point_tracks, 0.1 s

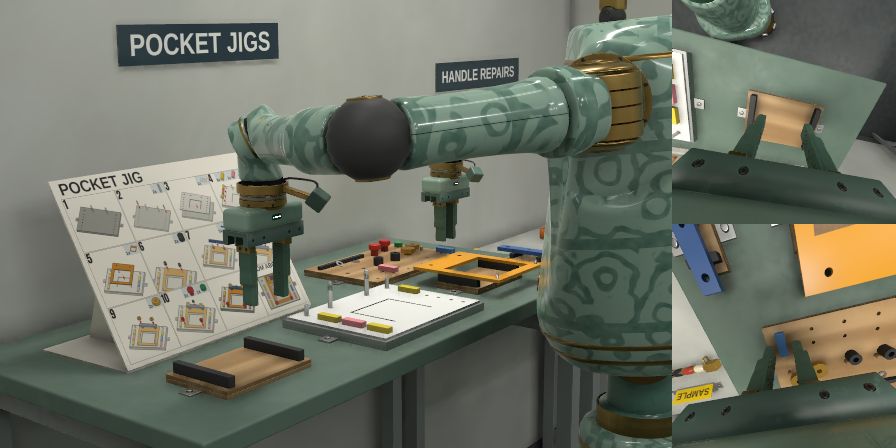R 226 21 2119, 2 98 18, -64 15 -76, 25. L -95 92 1399, 2 98 19, -63 16 -76, 50. Base. Camera 479, -2 -98 -19
0: (444.8, 175.3, 2.097)
1: (450.7, 231.3, 2.136)
2: (438.5, 234.7, 2.102)
10: (262.1, 204.1, 1.377)
11: (247.2, 296.3, 1.373)
12: (282.2, 285.6, 1.426)
base: (0.000, 0.000, 0.000)

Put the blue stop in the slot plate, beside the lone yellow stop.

0: (445.2, 178.1, 2.102)
1: (451.0, 233.7, 2.142)
2: (438.9, 237.3, 2.108)
10: (262.0, 204.3, 1.376)
11: (247.1, 296.5, 1.373)
12: (282.1, 285.7, 1.426)
